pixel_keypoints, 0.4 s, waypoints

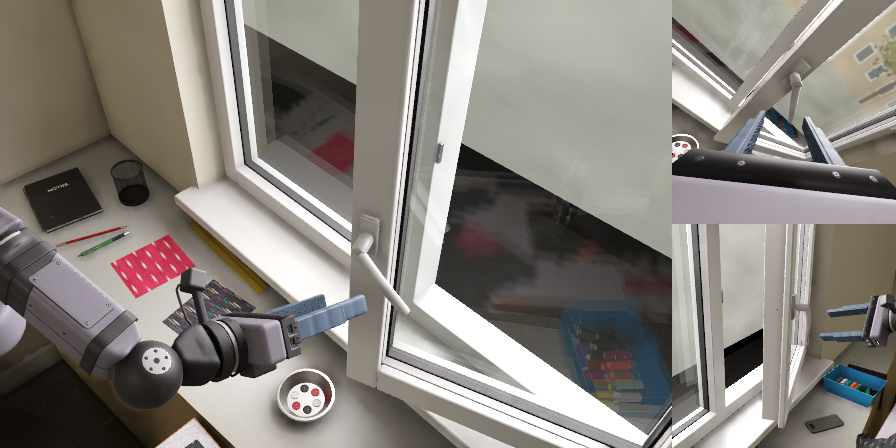R 1 110 834, 73 -18 66, 66 -8 -75, 70. Camera 1910, 1 -71 -70

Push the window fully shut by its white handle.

R444677505495631501538633498
